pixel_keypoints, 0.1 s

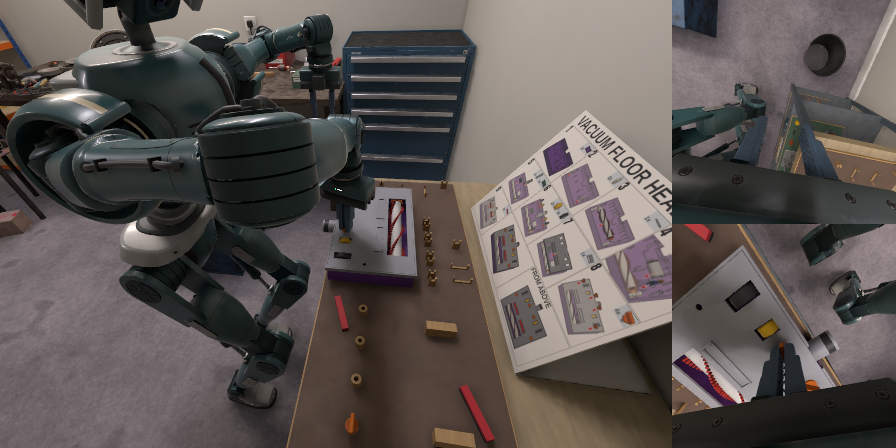R 21 1 654, 4 75 66, -87 -29 39, 4. L -37 -333 894, 4 74 67, 99 7 -13, 40. Base. Camera 507, -4 -75 -66

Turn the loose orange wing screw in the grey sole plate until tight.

R508429500511502498507496502 L484267500 B500500500
